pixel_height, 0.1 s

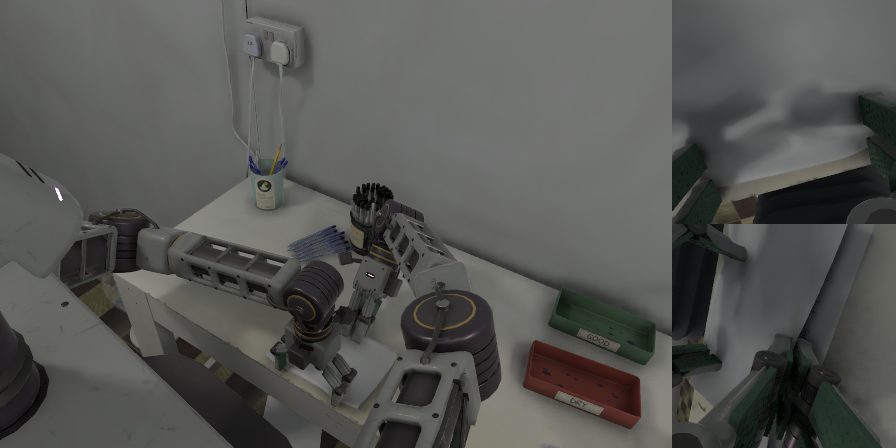R 63 750 592, -36 75 -56, 41 66 63, 1. L -13 769 498, 0 100 0, 83 0 -56, 112. Camera 770, 2 63 78, 100 -4 0

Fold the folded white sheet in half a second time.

R353329020503500498515 L311378000499500500500
